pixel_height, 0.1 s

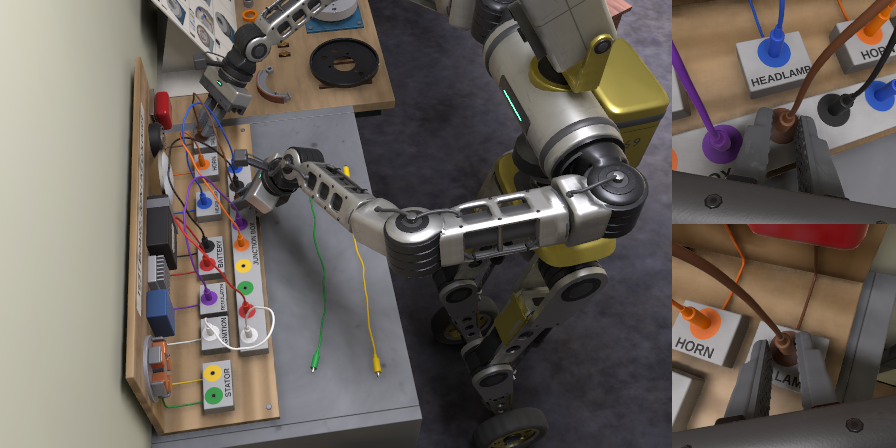R -292 1116 1077, -54 74 -40, -60 0 80, 20. L -199 1115 883, -63 74 23, 35 0 94, 19. Base. Camera 1174, -1 81 59, 100 1 0

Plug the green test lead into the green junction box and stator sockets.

R203126058500500500505 L240198058500500500506 B500500500
